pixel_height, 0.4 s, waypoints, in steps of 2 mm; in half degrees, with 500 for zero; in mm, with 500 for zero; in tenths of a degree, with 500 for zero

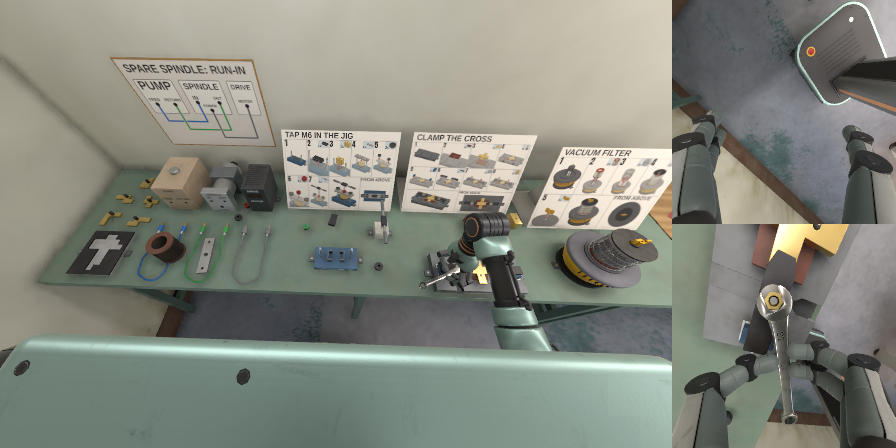R 352 681 245, -1 99 -15, 36 -14 -92, 8, tips 0 -14 130, 12 11 131, -12 11 131. L -328 777 -1, 0 100 0, 75 0 -67, 126, tips 0 75 145, 12 -74 147, -12 -74 147. Base. Camera 1609, 0 84 54, 100 0 0

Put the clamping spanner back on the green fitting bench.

R445272464500514500492t500510493i500490494m500490494 L223367416 B500500500
